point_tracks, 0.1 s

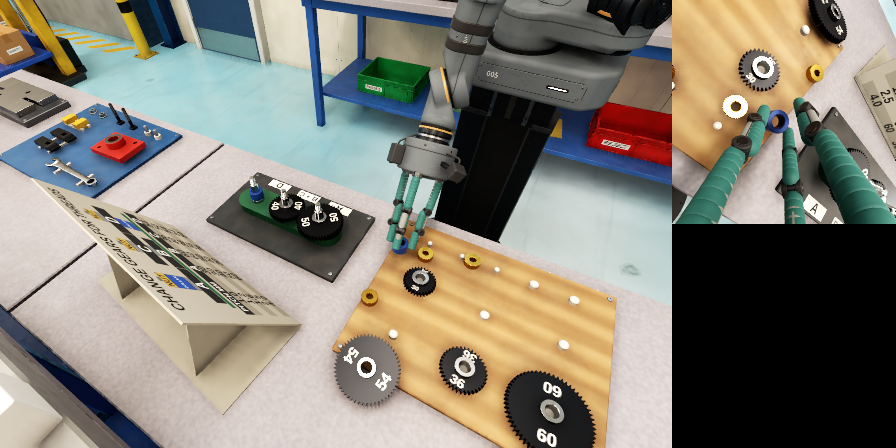R 131 32 697, -25 94 25, -40 14 -91, 38. Base. Camera 1436, -5 -66 -75
0: (417.9, 181.7, 0.667)
1: (402.7, 236.5, 0.723)
2: (396.1, 241.5, 0.671)
base: (0.000, 0.000, 0.000)

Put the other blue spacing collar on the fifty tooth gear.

0: (416.3, 164.7, 0.639)
1: (400.3, 223.3, 0.692)
2: (394.1, 227.0, 0.646)
